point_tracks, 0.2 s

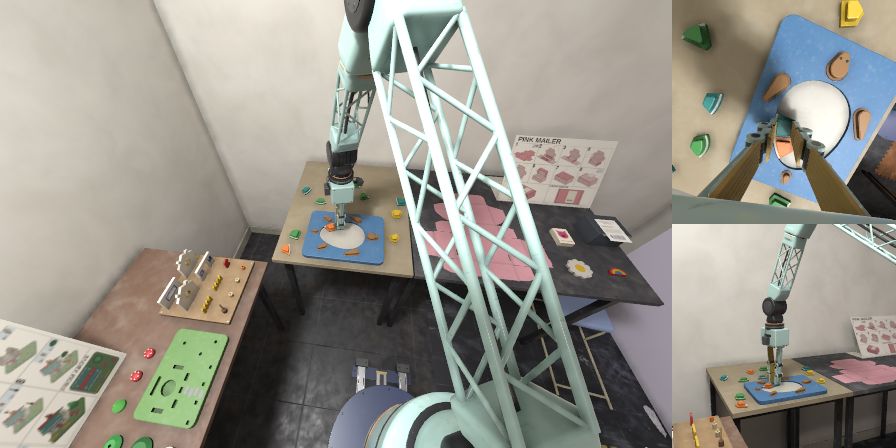R 17 -12 1034, 0 65 76, 13 75 -64, 28. Base. Camera 1582, 0 -65 -76
0: (339.3, 200.2, 0.943)
1: (338.1, 216.2, 1.049)
2: (339.7, 224.6, 1.018)
base: (0.000, 0.000, 0.000)

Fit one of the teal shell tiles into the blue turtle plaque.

0: (339.3, 200.4, 0.943)
1: (337.8, 215.1, 1.055)
2: (339.9, 226.1, 1.014)
